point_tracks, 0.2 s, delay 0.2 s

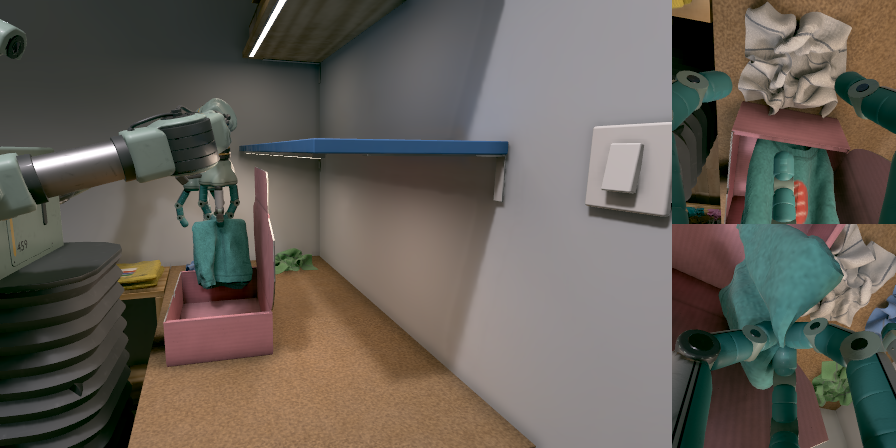R -279 -8 1012, -4 95 30, -27 -30 92, 2, tips 0 -12 145, 8 3 143, -6 4 143. L -366 -5 1154, 0 99 17, 53 -14 84, 81, tips 0 48 147, 42 -25 147, -41 -24 146. Base. Camera 385, 1 -99 -17
0: (216.9, 170.4, 0.976)
1: (219.3, 221.1, 1.002)
2: (219.1, 218.4, 1.022)
3: (0.000, -0.012, 0.145)
4: (0.008, 0.003, 0.143)
5: (-0.006, 0.004, 0.143)
10: (199.8, 177.5, 1.133)
11: (216.0, 218.8, 1.196)
12: (186.9, 223.9, 1.112)
13: (0.000, 0.048, 0.147)
14: (0.042, -0.025, 0.147)
15: (-0.041, -0.024, 0.146)
base: (0.000, 0.000, 0.000)

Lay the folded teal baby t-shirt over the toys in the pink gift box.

0: (217.0, 183.4, 0.974)
1: (219.5, 233.5, 1.005)
2: (219.3, 228.5, 1.032)
3: (0.000, 0.007, 0.133)
4: (-0.014, -0.008, 0.126)
5: (0.014, -0.008, 0.126)
10: (199.7, 177.4, 1.133)
11: (216.0, 218.8, 1.196)
12: (186.7, 223.9, 1.112)
14: (0.042, -0.024, 0.147)
15: (-0.042, -0.024, 0.146)
